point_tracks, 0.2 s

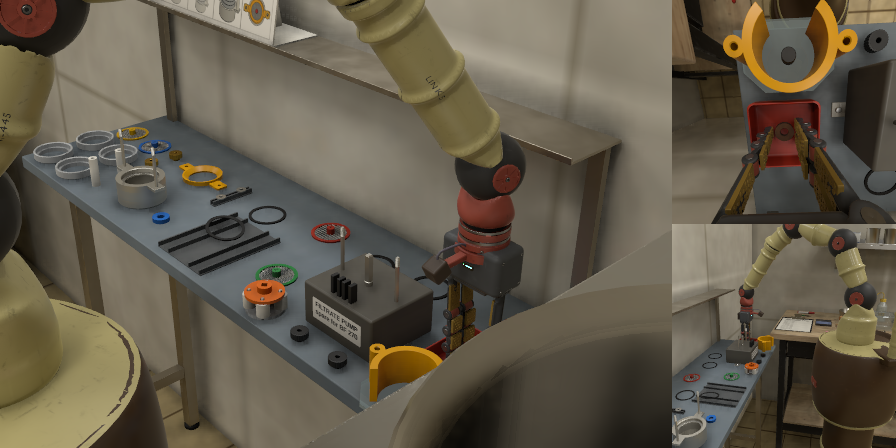R 181 175 1193, 0 88 48, -66 -36 66, 35. Camera 748, 0 -88 -48
0: (479.2, 278.7, 1.136)
1: (488.4, 365.9, 1.175)
2: (456.9, 347.0, 1.211)

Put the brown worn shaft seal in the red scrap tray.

0: (479.2, 274.2, 1.132)
1: (488.4, 361.8, 1.171)
2: (456.9, 342.9, 1.208)
